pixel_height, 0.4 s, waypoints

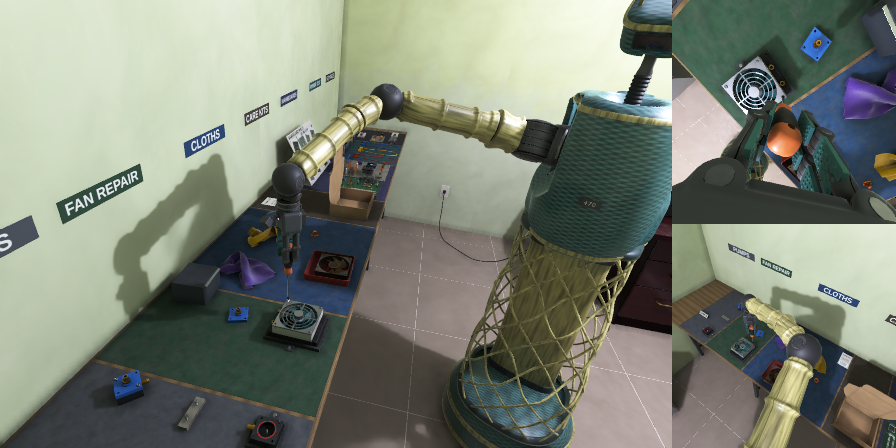R -104 623 944, 0 100 -1, -40 1 91, 31. Base. Camera 858, 3 48 88, 100 -6 0

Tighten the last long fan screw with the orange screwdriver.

R288253231501576500469 B500500500
